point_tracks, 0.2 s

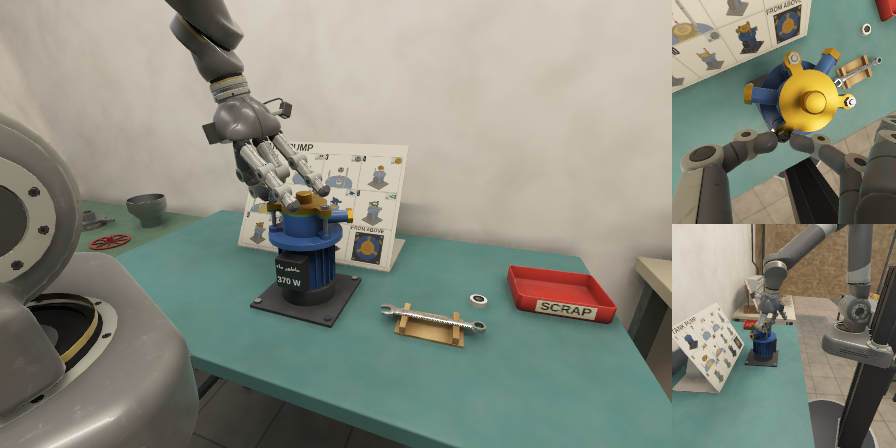R -117 -46 588, 28 89 36, 63 11 -77, 13, tips 0 -20 158, 30 123 159, 0 17 160, -30 124 157. Camera 371, -2 -93 -36
0: (245.9, 132.2, 0.545)
1: (266.3, 197.3, 0.601)
2: (275.1, 198.3, 0.576)
3: (0.000, -0.020, 0.158)
4: (0.030, 0.123, 0.159)
5: (0.000, 0.017, 0.160)
6: (-0.030, 0.124, 0.157)

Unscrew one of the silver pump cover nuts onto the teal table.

0: (246.0, 132.3, 0.545)
1: (267.4, 197.5, 0.598)
2: (274.2, 198.2, 0.579)
3: (0.000, -0.015, 0.158)
4: (0.030, 0.126, 0.156)
5: (0.000, 0.012, 0.160)
